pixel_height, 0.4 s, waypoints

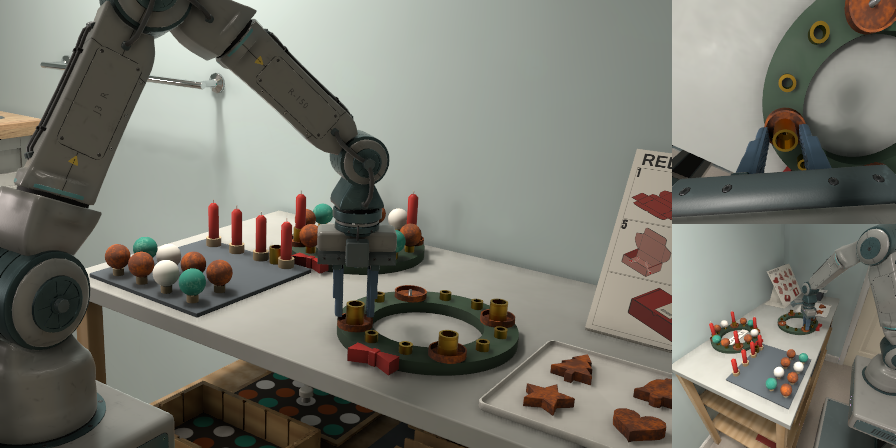R 42 444 1094, 1 100 0, 100 -1 1, 35. Base. Camera 491, 1 28 96, 100 -3 0

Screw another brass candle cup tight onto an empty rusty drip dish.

R353307046499400500500 B500500500
